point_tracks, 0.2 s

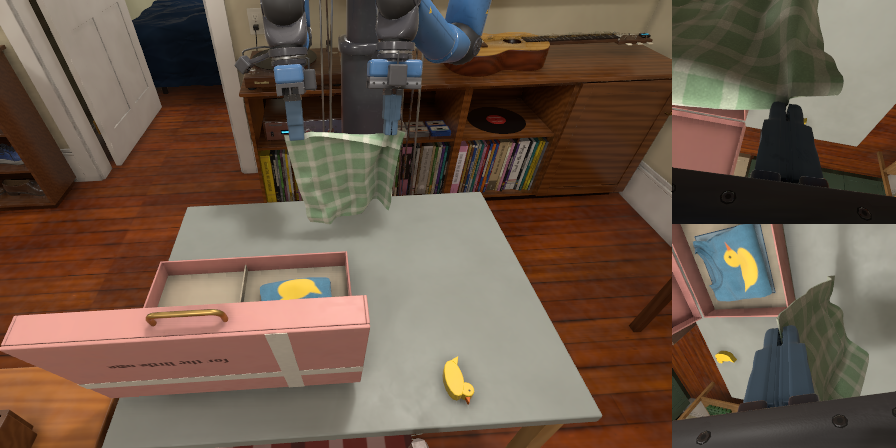R -77 -176 747, 7 93 36, -4 -36 93, 2. L 106 -187 747, -1 94 35, 100 0 4, 1. Base. Camera 662, -2 -74 -68
0: (288.7, 66.3, 0.704)
1: (295.4, 133.4, 0.737)
2: (296.1, 131.8, 0.757)
10: (393.5, 60.6, 0.705)
11: (394.7, 127.4, 0.748)
12: (383.9, 127.3, 0.747)
base: (0.000, 0.000, 0.000)

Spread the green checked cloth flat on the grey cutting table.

0: (287.5, 66.8, 0.704)
1: (294.5, 133.7, 0.738)
2: (295.1, 132.3, 0.756)
10: (392.3, 60.8, 0.705)
11: (393.5, 127.6, 0.747)
12: (383.3, 127.5, 0.747)
base: (-0.003, 0.024, 0.000)
